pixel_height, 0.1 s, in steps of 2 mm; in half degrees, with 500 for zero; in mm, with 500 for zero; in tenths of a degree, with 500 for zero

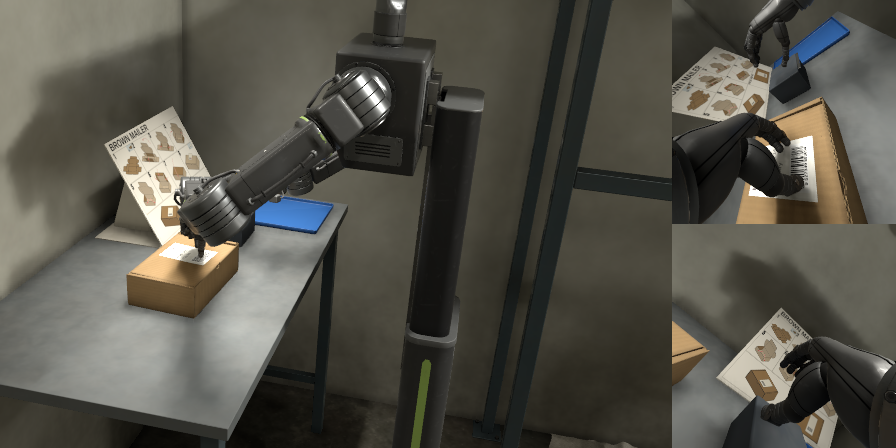R -233 697 1749, -60 79 15, -76 -62 19, 53, tips 13 6 105, 18 72 105, 4 72 106, -10 72 102, -23 75 92. L -264 741 1536, -1 100 0, 21 0 -98, 40, tips 12 -13 104, 20 -66 105, 5 -66 105, -8 -34 55, -18 -33 50. Base. Camera 1699, 3 39 92, 100 -7 0

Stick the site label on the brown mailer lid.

R226197501500500500501t500500500i500500500m500500500r500500500l500501500 L203252473500500500501t500500500m500500500r500500499l500500499 B500500500
